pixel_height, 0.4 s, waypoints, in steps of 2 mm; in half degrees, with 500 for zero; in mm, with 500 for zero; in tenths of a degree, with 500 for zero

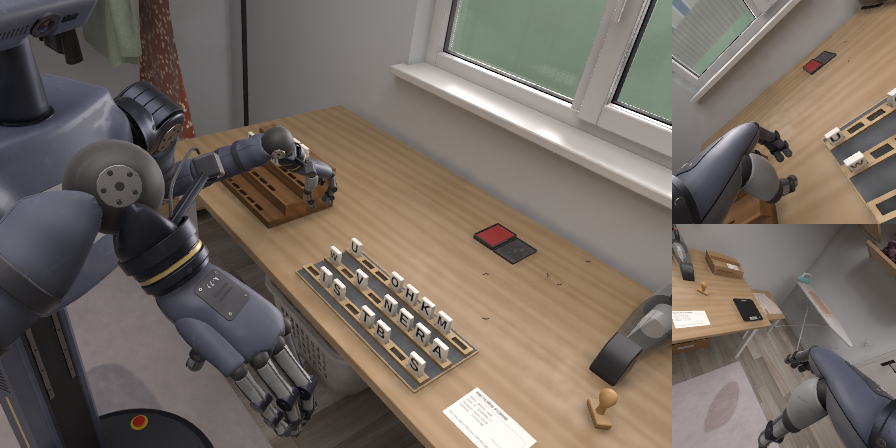R -52 421 328, 0 100 0, 93 0 -37, 96, tips 15 -12 123, 21 106 124, 4 106 125, -13 107 122, -28 104 102. L 14 734 1139, 6 100 4, -80 8 -60, 25, tips 15 -27 124, 24 -67 126, 6 -67 125, -10 -40 66, -21 -39 60. Base. Camera 1646, 4 58 82, 100 -8 0

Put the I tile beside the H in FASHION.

R248380612 L326255430500500500501t500499500i500500500m500500500r500500499l500500500 B500500500
